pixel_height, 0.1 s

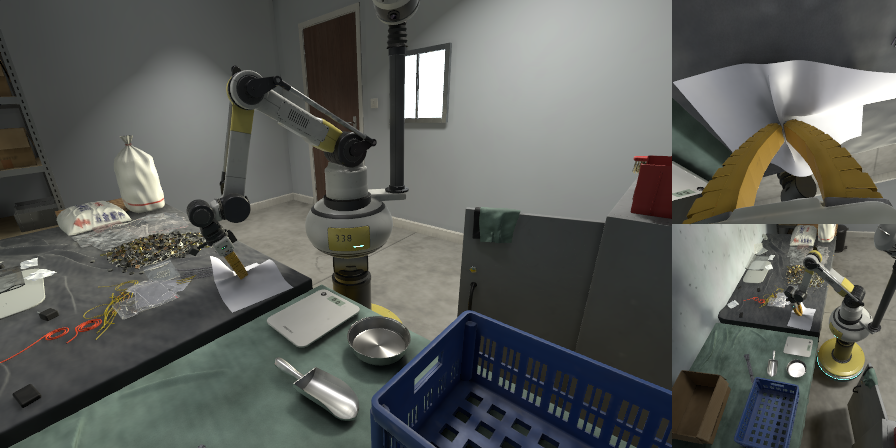R -347 523 981, 30 93 19, -55 0 84, 1. Camera 565, -2 34 94, 100 6 0

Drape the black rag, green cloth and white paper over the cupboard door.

R241269063500500500503
